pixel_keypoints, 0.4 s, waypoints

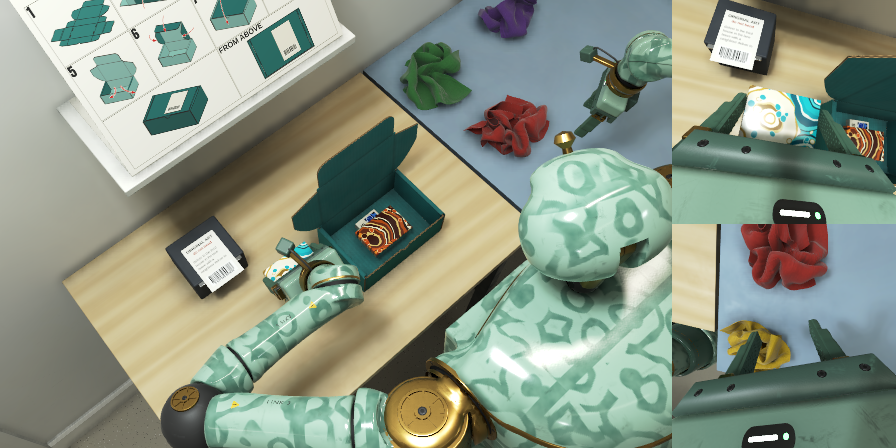R 517 -221 1339, -19 37 91, 41 -81 42, 67. L -81 78 1213, -40 -12 91, 78 -57 27, 99. Base. Camera 1253, -3 -45 -89

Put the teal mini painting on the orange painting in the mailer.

R781291499742363499752317499 L478580500479535499431588501 B490474499
